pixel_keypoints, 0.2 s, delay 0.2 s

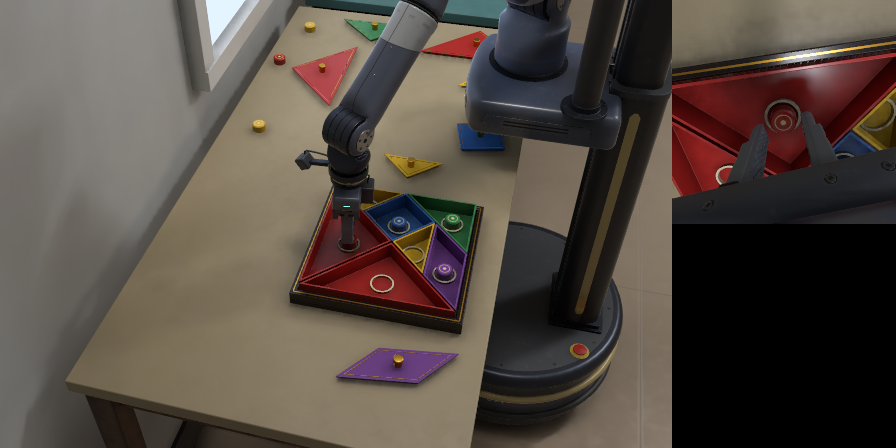R 23 8 1478, 1 73 69, 10 -68 72, 37. Base. Camera 1075, -2 -73 -68

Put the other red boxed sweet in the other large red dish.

R499372533499463530502431533 B500500500
